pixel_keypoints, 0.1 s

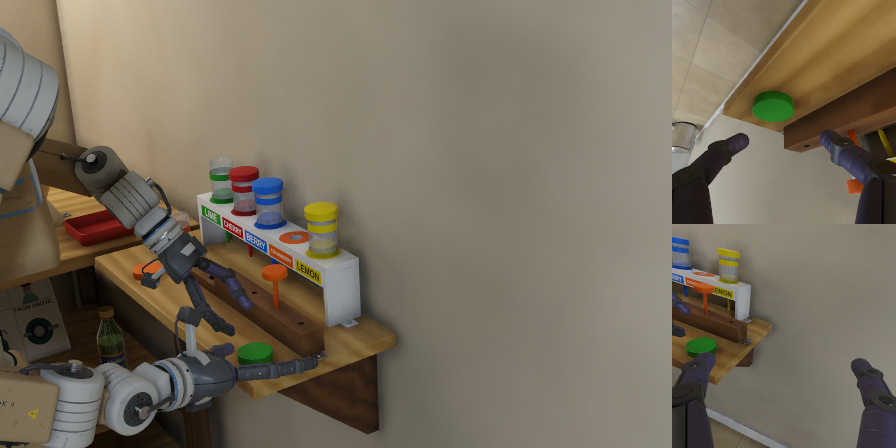R -93 173 1297, 64 -10 76, 77 4 -64, 126, tips 0 -74 146, 0 74 147. L -153 138 1521, 66 74 13, 23 -37 90, 68, tips 0 43 146, 0 -42 146. Base. Camera 741, -4 -93 -36

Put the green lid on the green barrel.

R360726500389686500470707500 L353561492415627494396669490t500500500i500500500 B500500500
